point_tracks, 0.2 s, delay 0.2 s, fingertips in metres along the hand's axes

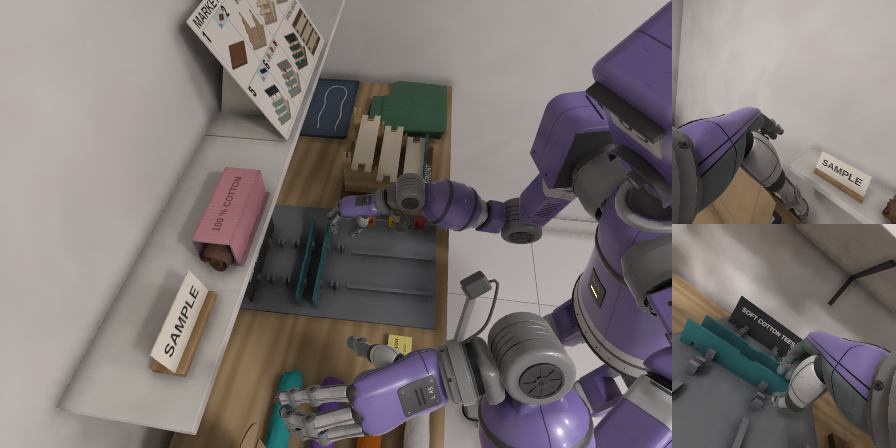R 21 17 1190, -27 57 78, -95 -28 -13, 28, tips 15 25 124, 23 68 125, 6 68 125, -10 40 66. L -14 170 518, -70 6 71, 65 -37 67, 96, tips 15 12 123, 21 -106 124, 4 -106 125, -13 -107 122. Base. Camera 1026, -5 -63 -77
0: (356.9, 202.0, 1.097)
1: (351.3, 231.9, 1.193)
2: (334.2, 226.9, 1.187)
3 thumb: (0.015, 0.025, 0.124)
4 index: (0.023, 0.068, 0.125)
5 middle: (0.006, 0.068, 0.125)
6 ring: (-0.010, 0.040, 0.066)
10: (407.5, 392.2, 0.433)
11: (353.6, 342.6, 0.557)
12: (286.4, 402.5, 0.480)
13 thumb: (0.015, 0.012, 0.123)
14 index: (0.021, -0.106, 0.124)
15 middle: (0.004, -0.106, 0.125)
16 ring: (-0.013, -0.107, 0.122)
base: (0.000, 0.000, 0.000)

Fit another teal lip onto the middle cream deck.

0: (336.2, 222.7, 1.071)
1: (331.1, 251.4, 1.167)
2: (313.4, 246.0, 1.160)
3 thumb: (0.015, 0.026, 0.124)
4 index: (0.023, 0.069, 0.125)
5 middle: (0.006, 0.069, 0.125)
10: (407.5, 392.2, 0.433)
11: (353.7, 342.5, 0.557)
12: (286.5, 402.4, 0.480)
